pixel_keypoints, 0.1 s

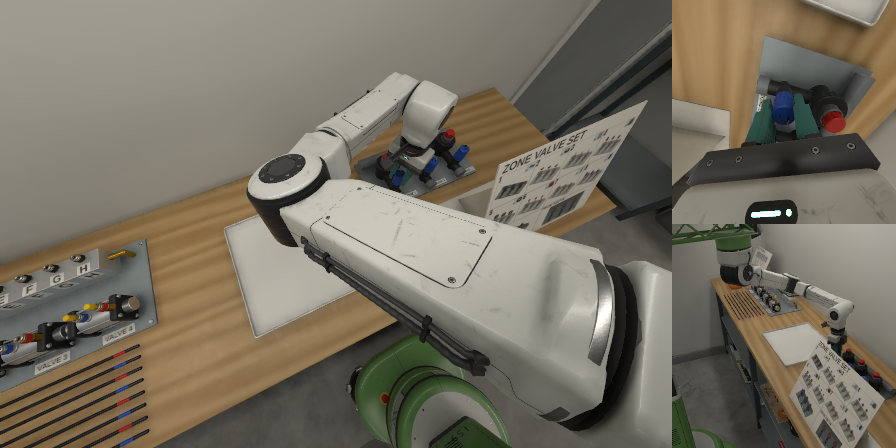R 180 -135 636, 0 38 93, -78 -58 24, 29. Base. Head -28 68. Camera 629, 0 -37 -93

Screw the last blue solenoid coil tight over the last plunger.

R575383499563432503561423496 B500500500 E500499
